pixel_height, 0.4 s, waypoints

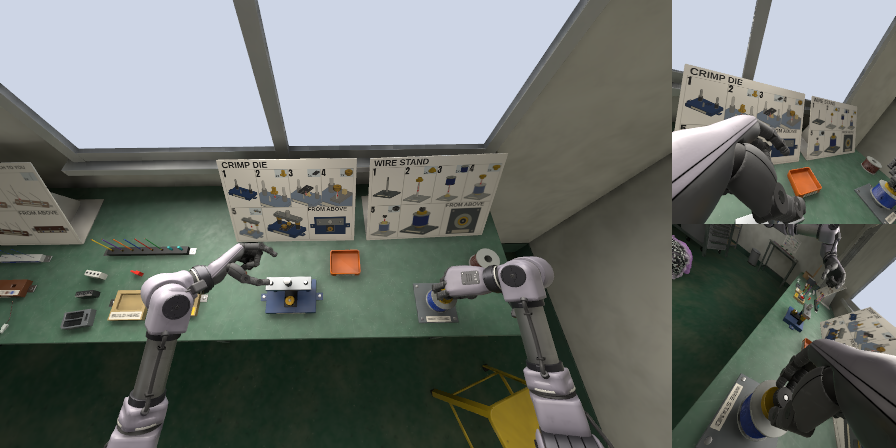R 319 756 172, 1 100 1, -100 1 10, 25, tips 15 27 125, 22 67 125, 5 68 125, -11 40 66, -27 38 59. L -172 640 217, 82 57 -7, -9 0 -100, 37, tips 15 -11 125, 24 -81 126, 5 -44 74, -11 -40 66, -27 -38 59. Base. Head 0 62. Camera 872, 0 88 47, 100 0 0

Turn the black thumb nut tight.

R447295117499535501481t502514496i500494499m500493498r500500497l500500497 L267266232500500500499t500500500i500500500m500500500r500500499l500500500 B500500500
